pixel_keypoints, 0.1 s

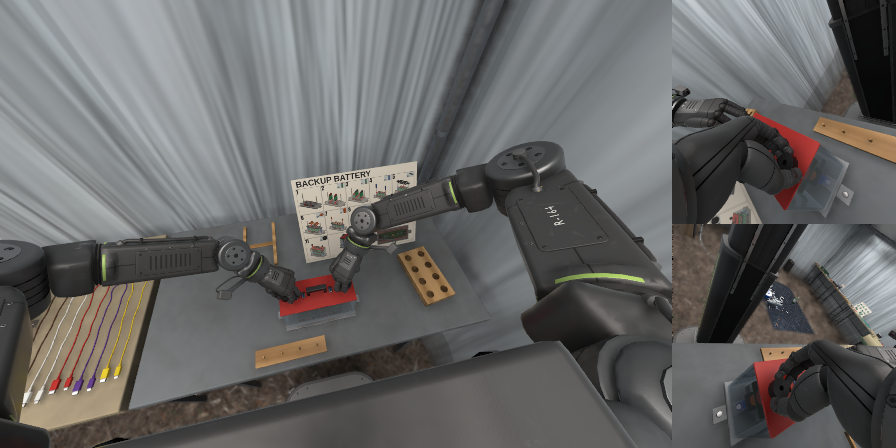R 31 163 639, 0 60 80, -60 64 -48, 17, tips 9 23 104, 19 53 105, 4 53 104, -8 34 51, -17 33 46. L -136 194 619, -2 60 80, -98 -18 11, 18, tips 16 -25 104, 20 -55 105, 6 -56 105, -8 -34 51, -18 -33 46. Base. Camera 753, 0 -61 -80

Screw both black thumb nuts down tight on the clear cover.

R513557499514585489507590508t505515495i499494498m500494498r500500498l500500498 L440577499445602503452610495t496485495i499507498m499508497r500500498l500500499 B500500500
